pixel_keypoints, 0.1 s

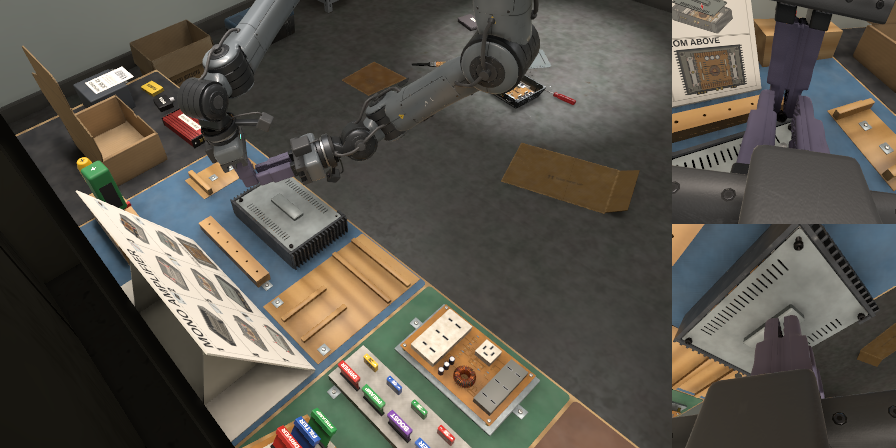R -177 -94 1084, 28 60 75, -17 -73 66, 3. L -150 -104 1081, -94 31 9, -18 -73 66, 17. Base. Camera 868, -7 -66 -75

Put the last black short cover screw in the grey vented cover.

R389368500414435502414427498 L481395500427417498428432502
